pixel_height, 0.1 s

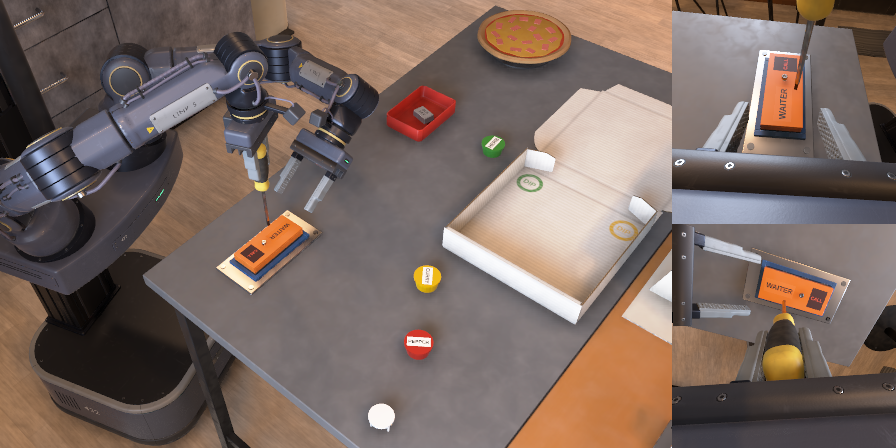R -173 880 953, 1 100 0, -34 0 -94, 29. L -118 997 991, -54 57 -62, -75 0 66, 69. Camera 1085, -3 74 68, 100 4 0

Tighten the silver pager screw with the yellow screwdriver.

R258165205500500500471 L295196088
